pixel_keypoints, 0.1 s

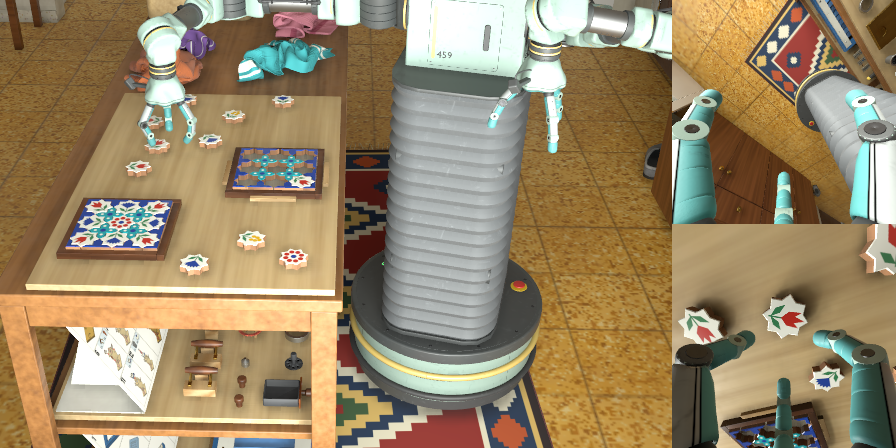R -389 -209 2090, -1 84 54, 77 -34 54, 74, tips 0 -45 146, 39 23 146, -39 22 146. L 393 -192 1775, -1 84 54, -96 -15 22, 142, tips 0 82 147, 71 -41 147, -71 -41 147. Base. Camera 1018, 1 -84 -54

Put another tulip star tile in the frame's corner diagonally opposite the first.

R318297509303375508342358509t500500500i501500500m500500500 L703270500 B500500500
